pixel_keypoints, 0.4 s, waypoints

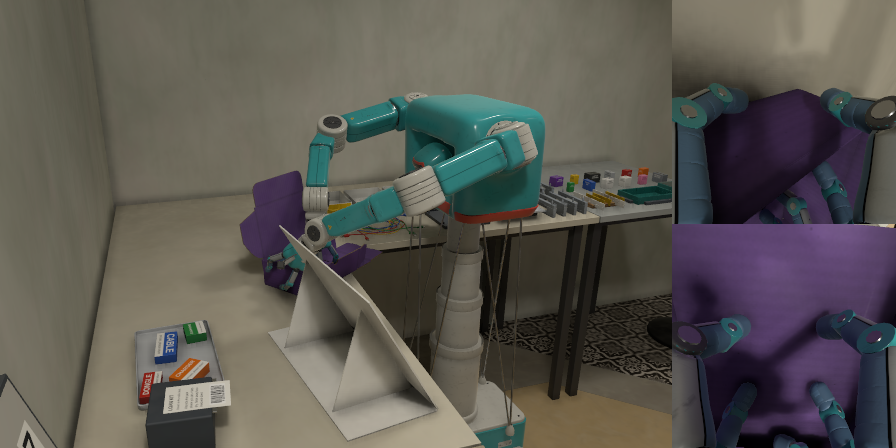R -55 132 1710, 0 94 34, 21 33 -92, 65, tips 0 -40 123, 39 0 123, 0 38 123, -40 0 123. L -144 133 1618, -52 56 65, -85 -30 -43, 80, tips 0 42 123, 42 0 123, 0 -51 123, -42 0 123. Base. Camera 1538, -1 -94 -34

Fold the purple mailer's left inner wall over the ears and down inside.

R481516503479562508485585500t500500500i510500501m500516501r504500499 L465535498430563502460577497t500500500i500500500m500504500r500500500 B500500500
